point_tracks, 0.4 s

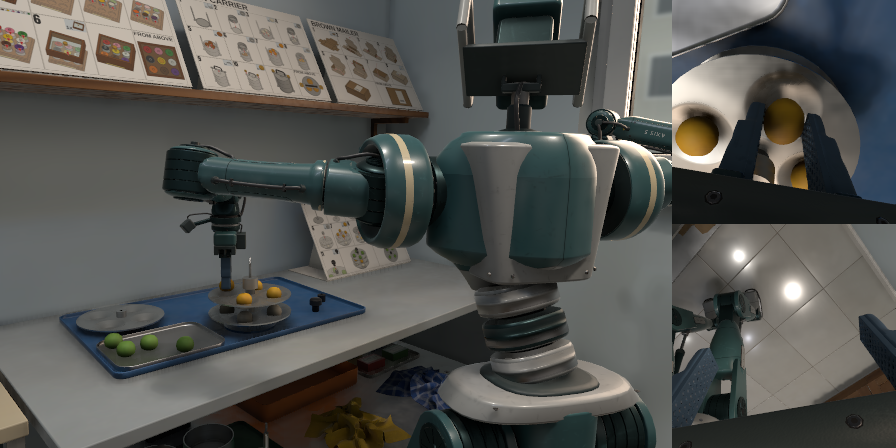R 599 -21 1200, -2 99 15, 97 -2 26, 110. L -251 132 1188, -2 99 15, -16 -15 98, 30. Base. Camera 419, 2 -99 -15
0: (598.7, 161.7, 1.182)
1: (569.9, 214.3, 1.184)
2: (616.8, 213.4, 1.217)
10: (224.8, 228.7, 1.170)
11: (226.0, 277.6, 1.213)
12: (225.0, 283.2, 1.164)
base: (0.000, 0.000, 0.000)

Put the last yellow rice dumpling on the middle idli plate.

0: (598.7, 161.7, 1.182)
1: (569.9, 214.3, 1.183)
2: (616.8, 213.4, 1.217)
10: (224.8, 233.9, 1.172)
11: (226.0, 282.5, 1.214)
12: (225.0, 288.3, 1.166)
